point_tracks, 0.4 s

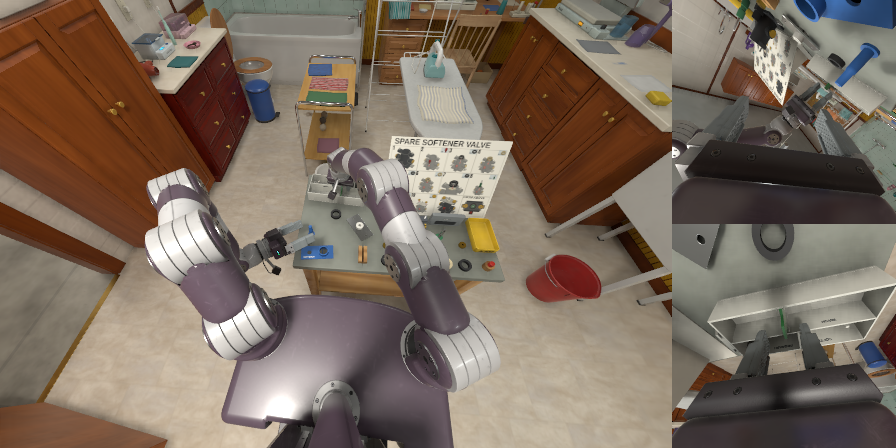R 25 -153 913, 6 19 98, -98 -15 9, 44. L -105 23 744, 85 -40 34, -49 -41 77, 94. Base. Camera 773, 0 -53 -85
0: (339.9, 173.2, 0.795)
1: (348.8, 186.4, 0.910)
2: (333.4, 184.3, 0.916)
10: (268.9, 245.8, 0.703)
11: (297.0, 223.0, 0.787)
12: (310.3, 237.9, 0.700)
base: (0.000, 0.000, 0.000)

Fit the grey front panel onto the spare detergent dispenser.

0: (354.4, 165.3, 0.742)
1: (364.6, 182.6, 0.850)
2: (349.3, 177.3, 0.865)
10: (268.9, 245.9, 0.703)
11: (297.0, 223.1, 0.787)
12: (310.3, 238.0, 0.700)
